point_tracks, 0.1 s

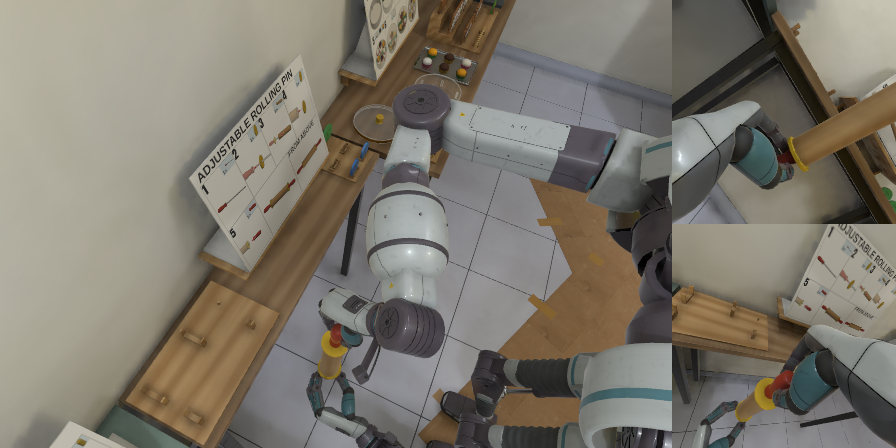R 4 223 886, -9 56 82, -66 -65 38, 12, tips 22 34 153, 23 77 155, 9 55 79. L -20 396 1132, -17 -84 51, 98 -12 13, 18, tips 21 -38 153, 29 -74 155, 6 -78 155. Base. Camera 1804, 6 -55 -83
0: (342.9, 307.2, 0.787)
1: (342.2, 335.9, 0.880)
2: (332.0, 324.4, 0.892)
3: (0.022, 0.034, 0.153)
4: (0.023, 0.077, 0.155)
5: (0.009, 0.055, 0.079)
10: (335.2, 420.7, 1.070)
11: (334.5, 370.8, 1.134)
12: (320.5, 373.1, 1.129)
13: (0.021, -0.038, 0.153)
14: (0.029, -0.074, 0.155)
15: (0.006, -0.078, 0.155)
base: (0.000, 0.000, 0.000)

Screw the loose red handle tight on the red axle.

0: (343.0, 307.0, 0.786)
1: (342.2, 335.7, 0.879)
2: (332.0, 324.3, 0.891)
3: (0.022, 0.033, 0.153)
4: (0.023, 0.078, 0.155)
10: (335.4, 420.5, 1.069)
11: (331.9, 371.0, 1.132)
12: (323.4, 372.5, 1.130)
13: (0.025, -0.064, 0.144)
14: (0.029, -0.058, 0.149)
15: (0.006, -0.069, 0.151)
